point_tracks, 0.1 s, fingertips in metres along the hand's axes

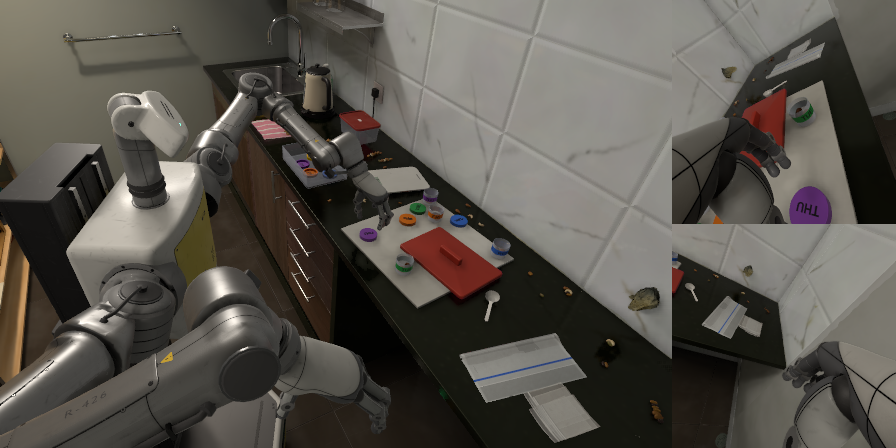R -10 243 566, -4 79 61, 100 3 3, 104, tips 9 -10 133, 25 112 135, 6 113 135, -11 113 131. L 104 -12 1293, -1 80 60, -82 -35 45, 62, tips 12 -11 134, 26 -90 135, 6 -90 136, -11 -43 71. Base. Camera 855, 4 -79 -61
0: (330.5, 350.4, 0.492)
1: (281.2, 404.0, 0.564)
2: (373.8, 405.4, 0.568)
3 thumb: (0.009, -0.010, 0.133)
4 index: (0.025, 0.112, 0.135)
5 middle: (0.006, 0.113, 0.135)
6 ring: (-0.011, 0.113, 0.131)
10: (371.7, 185.4, 1.221)
11: (357.6, 214.3, 1.312)
12: (380.8, 223.7, 1.275)
13 thumb: (0.012, -0.011, 0.134)
14 index: (0.026, -0.090, 0.135)
15 middle: (0.006, -0.090, 0.136)
16 ring: (-0.011, -0.043, 0.071)
base: (0.000, 0.000, 0.000)

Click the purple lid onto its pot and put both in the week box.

0: (330.5, 350.4, 0.492)
1: (281.1, 403.8, 0.564)
2: (373.7, 405.5, 0.568)
10: (370.6, 192.0, 1.237)
11: (356.7, 220.2, 1.328)
12: (379.7, 229.6, 1.291)
16 ring: (-0.011, -0.044, 0.071)
